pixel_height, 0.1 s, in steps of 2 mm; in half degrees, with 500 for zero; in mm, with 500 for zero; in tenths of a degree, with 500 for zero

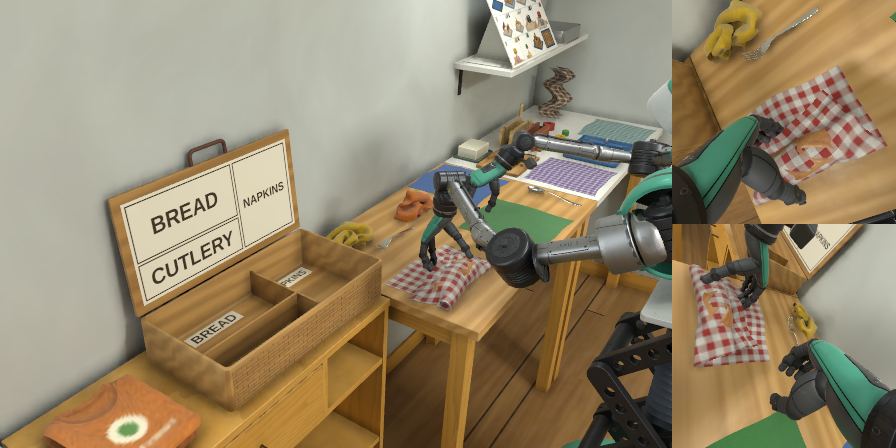R 402 802 1620, -3 100 0, -99 -3 -15, 35, tips 15 22 124, 21 72 125, 4 72 125, -13 72 121, -27 75 109. L 294 846 1418, 45 84 -29, 71 -54 -46, 96, tips 15 5 124, 21 -105 124, 4 -105 124, -12 -101 121, -28 -100 105. Base. Camera 1712, 0 46 89, 100 0 0

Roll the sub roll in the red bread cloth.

R479208455500500500501t500500501m500500500r500500500l499500500 L452257434509501513494t500500500i500506501m500506501r500500500l500500500 B500500500
